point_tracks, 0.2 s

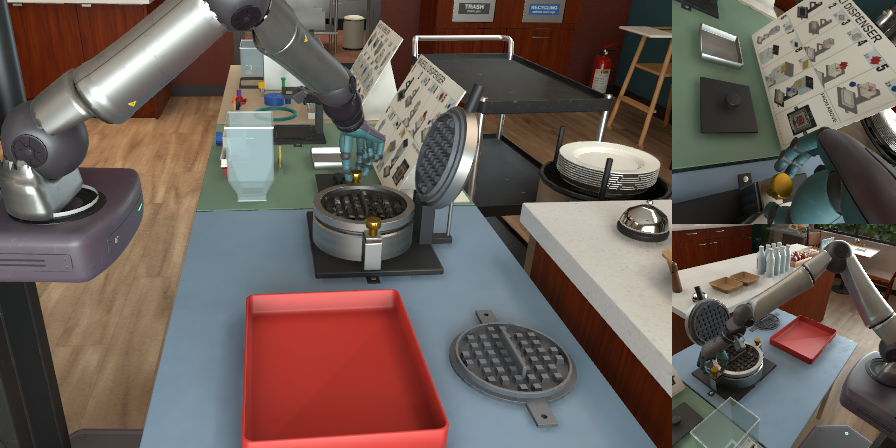R 41 -109 1311, -4 91 42, 56 -33 76, 34, tips 15 22 124, 24 71 126, 6 71 125, -10 41 65, -22 39 59. Base. Camera 581, 2 -90 -44
0: (357.2, 116.6, 1.260)
1: (347.5, 175.3, 1.290)
2: (361.0, 168.5, 1.331)
3: (0.015, 0.022, 0.124)
4: (0.024, 0.071, 0.126)
5: (0.006, 0.071, 0.125)
6: (-0.010, 0.041, 0.065)
7: (-0.022, 0.039, 0.059)
base: (0.000, 0.000, 0.000)

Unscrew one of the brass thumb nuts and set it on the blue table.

0: (356.8, 115.8, 1.258)
1: (343.7, 173.0, 1.297)
2: (364.6, 168.8, 1.323)
3: (0.015, 0.023, 0.124)
4: (0.024, 0.072, 0.126)
6: (-0.010, 0.040, 0.065)
7: (-0.021, 0.039, 0.059)
